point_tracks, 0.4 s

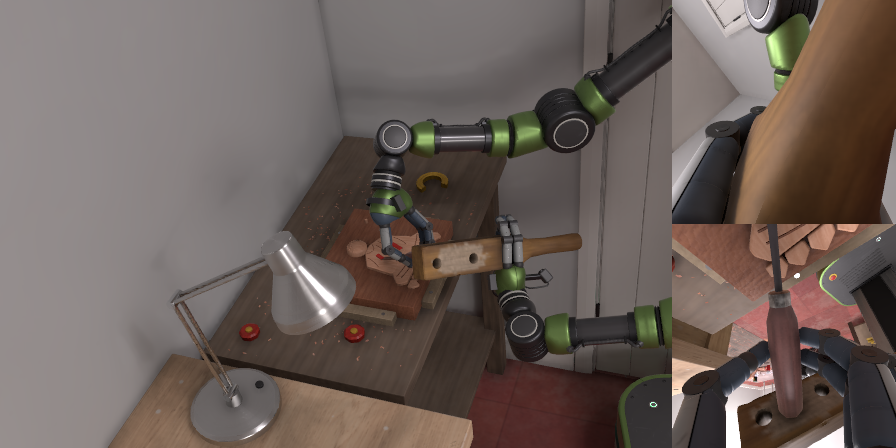R 160 64 1701, 46 88 15, 79 -48 39, 22, tips 0 -19 145, 12 20 145, -12 20 146. L 330 -4 1674, -8 -99 9, -13 10 99, 0, tips 0 1 142, 12 -2 144, -12 -8 142. Base. Camera 1275, -16 -76 -63
0: (387.8, 202.2, 1.682)
1: (406.8, 260.0, 1.693)
2: (422.4, 249.7, 1.709)
3: (0.000, -0.019, 0.145)
4: (0.012, 0.020, 0.145)
5: (-0.012, 0.020, 0.146)
10: (508.4, 281.5, 1.664)
11: (500.7, 221.3, 1.684)
12: (504.1, 220.3, 1.665)
13: (0.000, 0.001, 0.142)
14: (0.012, -0.002, 0.144)
15: (-0.012, -0.008, 0.142)
base: (0.000, 0.000, 0.000)

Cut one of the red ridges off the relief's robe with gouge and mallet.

0: (388.0, 202.2, 1.684)
1: (409.9, 258.0, 1.698)
2: (419.9, 251.4, 1.708)
3: (0.000, 0.005, 0.134)
4: (0.012, -0.001, 0.137)
5: (-0.012, 0.001, 0.138)
10: (525.5, 280.3, 1.624)
11: (513.7, 219.2, 1.646)
12: (520.7, 217.6, 1.628)
13: (0.000, -0.017, 0.129)
14: (0.012, 0.014, 0.136)
15: (-0.012, -0.001, 0.139)
base: (0.000, 0.000, -0.001)
